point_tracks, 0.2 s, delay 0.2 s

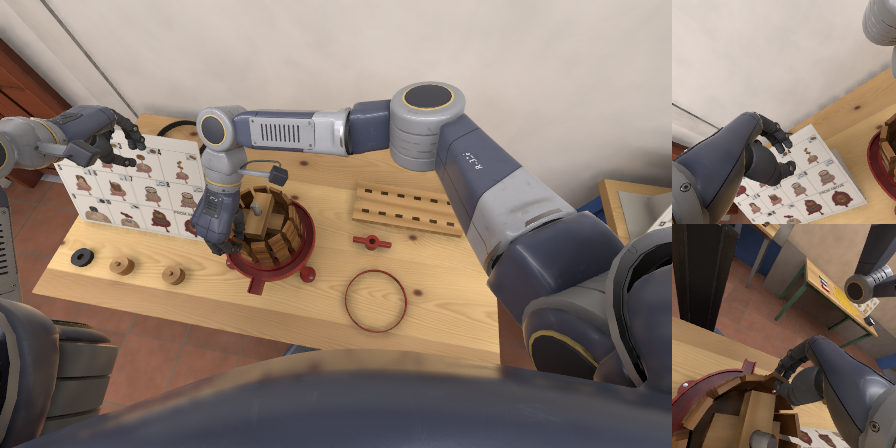R -205 35 603, 0 43 90, -40 83 -39, 5, tips 15 37 124, 23 57 125, 6 56 125, -10 43 56, -22 42 50. L -377 -133 541, 2 26 97, -11 96 -25, 18, tips 15 -30 125, 24 -63 126, 6 -63 126, -10 -41 66, -22 -39 60. Base. Head -5 65. Camera 794, 0 -42 -91
0: (214.1, 213.3, 0.495)
1: (238.9, 234.9, 0.608)
2: (232.5, 245.1, 0.598)
3: (0.015, 0.037, 0.124)
4: (0.023, 0.057, 0.125)
5: (0.006, 0.056, 0.125)
6: (-0.010, 0.043, 0.056)
7: (-0.022, 0.042, 0.050)
10: (73.9, 110.9, 0.425)
11: (128.4, 160.7, 0.537)
12: (134.2, 142.3, 0.546)
13: (0.015, -0.030, 0.125)
14: (0.024, -0.063, 0.126)
15: (0.006, -0.063, 0.126)
16: (-0.010, -0.041, 0.066)
17: (-0.022, -0.039, 0.060)
base: (0.000, 0.000, 0.000)
head: (-0.089, 1.135)

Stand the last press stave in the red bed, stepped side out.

0: (215.5, 214.3, 0.499)
1: (239.4, 236.4, 0.611)
2: (234.3, 244.6, 0.603)
3: (0.017, 0.056, 0.116)
4: (0.022, 0.048, 0.121)
5: (0.006, 0.047, 0.121)
7: (-0.021, 0.042, 0.050)
10: (74.1, 110.8, 0.425)
11: (128.4, 160.8, 0.537)
12: (134.3, 142.2, 0.546)
15: (0.006, -0.063, 0.125)
17: (-0.021, -0.039, 0.059)
